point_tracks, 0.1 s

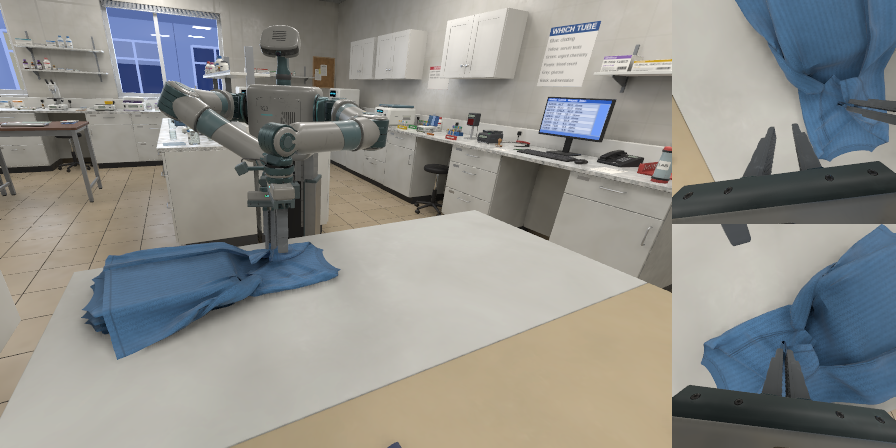R -201 65 1009, 0 100 9, -99 -1 11, 6. L -137 51 825, -4 92 39, -30 -38 88, 30. Base. Camera 555, 4 -92 -38
0: (269.4, 205.2, 0.998)
1: (274.1, 244.1, 1.008)
2: (266.0, 243.9, 1.011)
10: (279.3, 198.1, 0.779)
11: (279.3, 239.0, 0.847)
12: (282.3, 247.6, 0.803)
base: (0.000, 0.000, 0.000)

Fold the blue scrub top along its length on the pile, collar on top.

0: (271.4, 213.2, 0.988)
1: (275.7, 252.1, 1.003)
2: (267.1, 251.6, 1.006)
10: (279.3, 198.1, 0.779)
11: (279.2, 239.0, 0.847)
12: (282.2, 247.7, 0.803)
base: (0.000, 0.000, 0.001)
